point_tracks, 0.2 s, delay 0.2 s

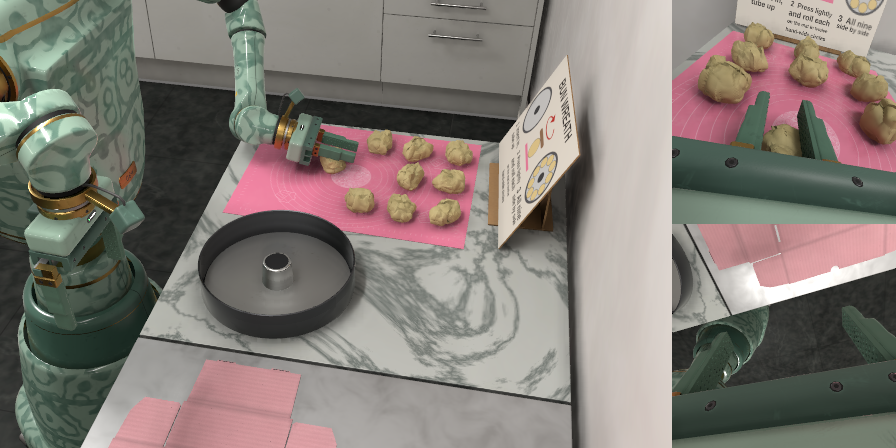R -288 69 941, 1 77 64, -26 62 -74, 110. L 30 -147 1621, 97 26 1, -16 63 -76, 30. Base. Camera 964, 0 -77 -64
0: (67.8, 202.0, 0.864)
1: (115.7, 246.3, 0.989)
2: (62.2, 321.4, 0.893)
10: (292.5, 134.6, 1.620)
11: (347.8, 157.2, 1.602)
12: (351.5, 143.4, 1.640)
base: (0.000, 0.000, 0.000)

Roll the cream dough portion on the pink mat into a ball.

0: (68.4, 202.4, 0.864)
1: (116.2, 246.7, 0.989)
2: (62.7, 321.8, 0.893)
10: (281.0, 153.2, 1.567)
11: (338.0, 177.2, 1.550)
12: (342.1, 162.4, 1.588)
